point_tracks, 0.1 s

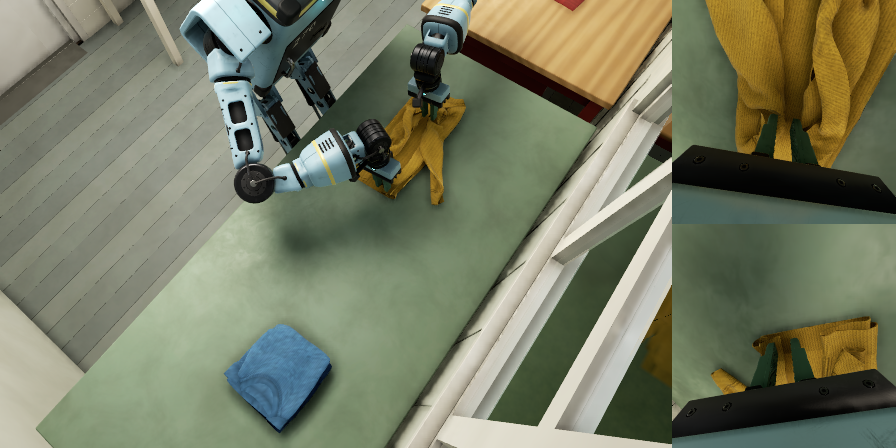R 135 -113 1283, 20 47 86, -76 -47 44, 20. L 282 -332 1356, 20 48 85, -77 -47 44, 19. Base. Camera 1180, -3 -37 -93
0: (376.9, 158.4, 1.181)
1: (387.8, 186.4, 1.275)
2: (376.5, 180.4, 1.292)
10: (427.3, 83.4, 1.253)
11: (422.8, 110.7, 1.365)
12: (433.9, 115.4, 1.347)
base: (0.000, 0.000, 0.000)

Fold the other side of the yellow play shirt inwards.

0: (376.4, 157.8, 1.180)
1: (385.7, 185.2, 1.278)
2: (374.4, 178.9, 1.294)
10: (427.1, 83.3, 1.252)
11: (421.2, 109.5, 1.365)
12: (432.4, 114.6, 1.349)
